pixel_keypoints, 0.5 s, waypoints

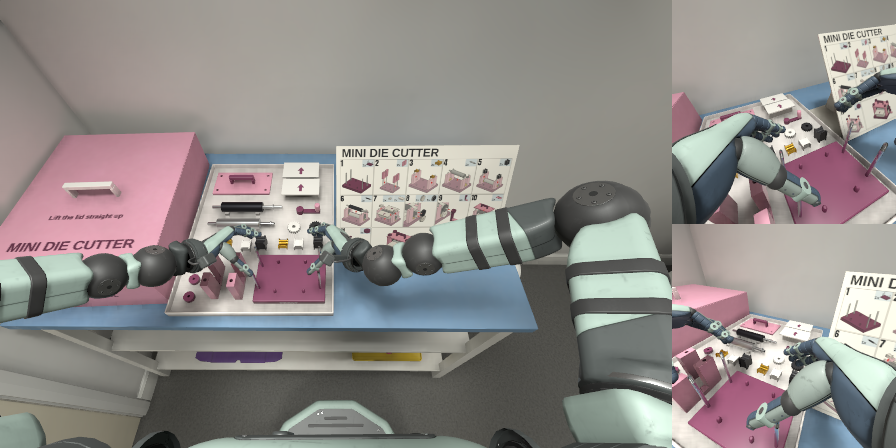R -54 58 683, -71 40 57, -1 -82 57, 81, tips 13 -11 103, 18 89 104, 3 90 105, -10 90 102. L -184 62 687, 67 42 61, -1 82 -57, 81, tips 12 10 103, 18 -86 105, 4 -90 106, -10 -90 102. Base. Head 0 55. Camera 742, 0 -58 -82

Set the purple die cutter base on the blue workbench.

R518526557479584555481527551t499500500r500500500 L373525551418584547424527544t500500500i500497498m500500500r500500500 B500500500
